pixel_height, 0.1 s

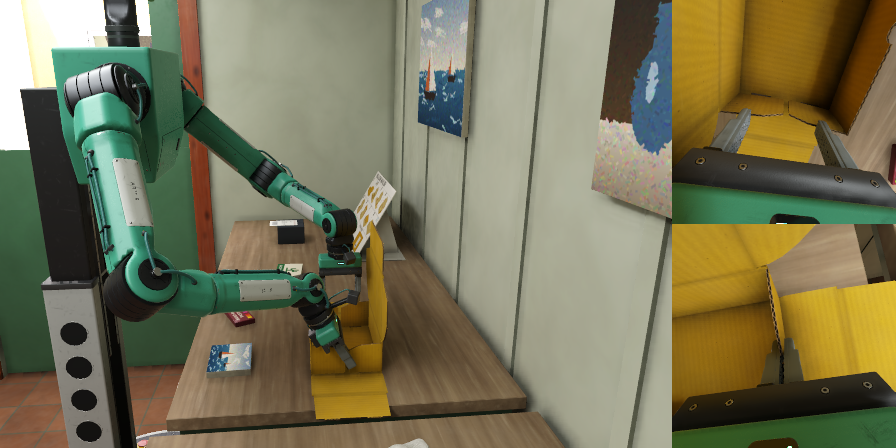R 28 634 1079, 49 87 4, 7 0 -100, 2. L 8 576 1311, 1 100 0, -100 0 -9, 80. Base. Camera 668, 0 27 96, 100 1 0

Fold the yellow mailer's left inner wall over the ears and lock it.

R349361033500500500498 L339289107495488501500 B500500500
